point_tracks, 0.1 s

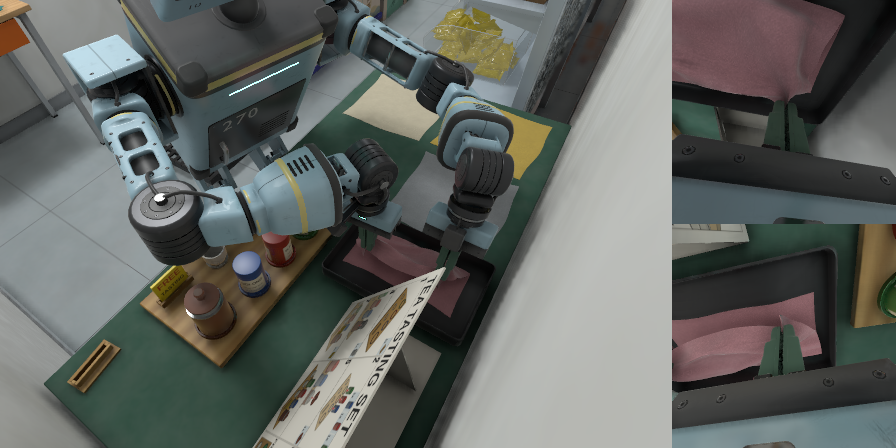R 64 38 798, 5 62 79, -86 -38 35, 2. L 199 89 737, -16 82 54, 83 41 -38, 2. Base. Camera 729, -4 -62 -78
0: (368.0, 202.5, 0.703)
1: (371.8, 243.7, 0.794)
2: (362.1, 239.4, 0.801)
10: (463.3, 217.0, 0.672)
11: (447.0, 273.2, 0.733)
12: (435.9, 267.7, 0.741)
base: (0.000, 0.000, 0.000)

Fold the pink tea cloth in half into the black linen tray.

0: (371.1, 191.7, 0.702)
1: (374.1, 234.2, 0.793)
2: (365.3, 230.4, 0.800)
10: (466.6, 207.3, 0.670)
11: (449.3, 264.2, 0.731)
12: (439.2, 259.3, 0.739)
